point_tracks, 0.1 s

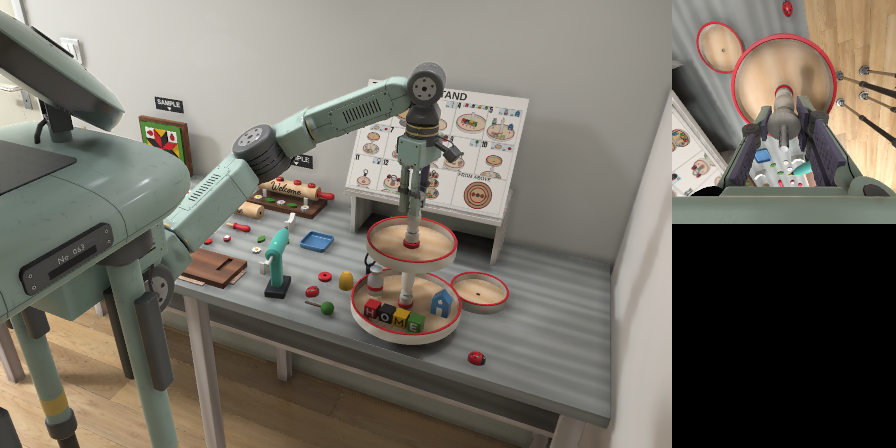R 165 -46 1117, -1 87 49, -66 36 -66, 31. Base. Camera 816, 1 -87 -49
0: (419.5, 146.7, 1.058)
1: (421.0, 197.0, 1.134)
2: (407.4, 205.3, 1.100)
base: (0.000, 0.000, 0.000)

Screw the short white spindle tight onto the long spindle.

0: (419.0, 146.8, 1.058)
1: (424.4, 199.3, 1.125)
2: (403.2, 203.0, 1.109)
